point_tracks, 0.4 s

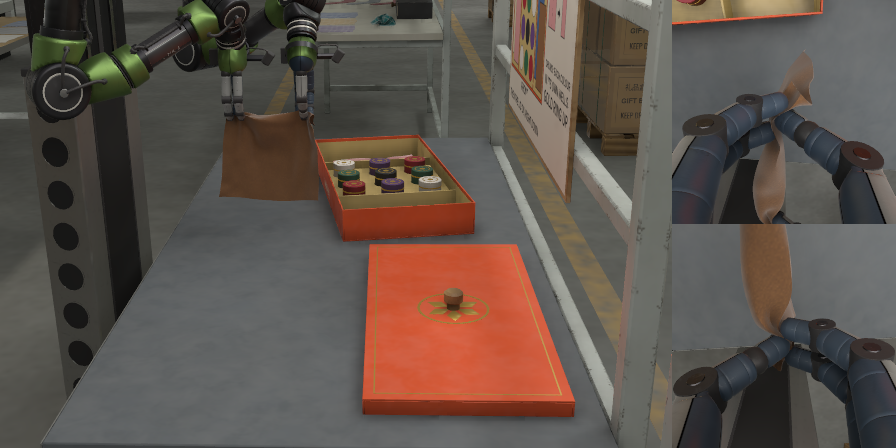R -204 -225 1859, 2 94 34, -3 34 -94, 0, tips 0 -5 142, 12 6 144, -12 7 144. L -66 -227 1854, 2 94 34, -4 34 -94, 0, tips 0 2 144, 12 -6 147, -12 -12 143. Base. Camera 1480, -2 -94 -34
0: (231.5, 53.7, 1.818)
1: (235.7, 111.6, 1.868)
2: (234.4, 113.8, 1.849)
3: (0.000, -0.005, 0.142)
4: (0.012, 0.006, 0.144)
5: (-0.012, 0.007, 0.144)
10: (300.9, 52.5, 1.813)
11: (302.4, 112.7, 1.844)
12: (303.1, 110.5, 1.863)
13: (0.000, 0.002, 0.144)
14: (0.012, -0.006, 0.147)
15: (-0.012, -0.012, 0.143)
base: (0.000, 0.000, 0.000)

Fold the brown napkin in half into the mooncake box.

0: (231.5, 53.7, 1.818)
1: (235.7, 111.5, 1.868)
2: (234.4, 113.8, 1.849)
3: (0.000, 0.010, 0.133)
4: (0.012, -0.006, 0.138)
5: (-0.012, -0.004, 0.139)
13: (0.000, -0.020, 0.130)
14: (0.012, 0.017, 0.135)
15: (-0.012, -0.004, 0.140)
